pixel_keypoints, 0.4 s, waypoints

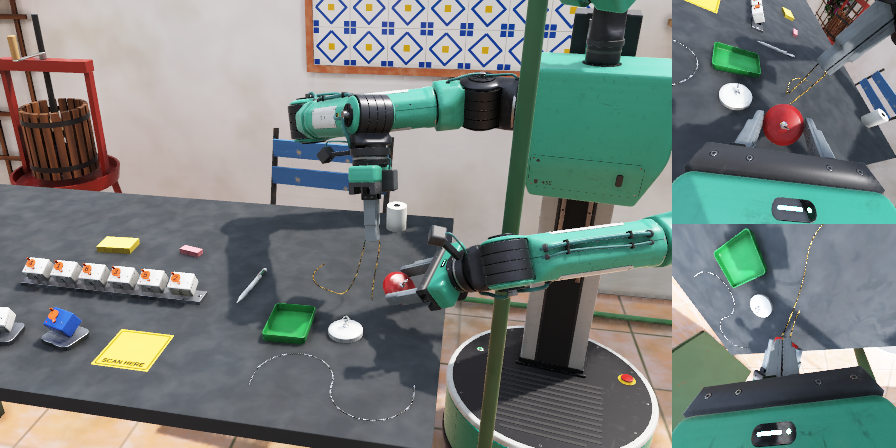R 64 18 1110, 3 100 9, 34 -10 94, 0. L 114 105 1091, -69 22 69, 44 -63 64, 59. Camera 638, -1 -90 -43

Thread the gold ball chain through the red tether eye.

R534373482533478479538477484 L622583504570557494553600506
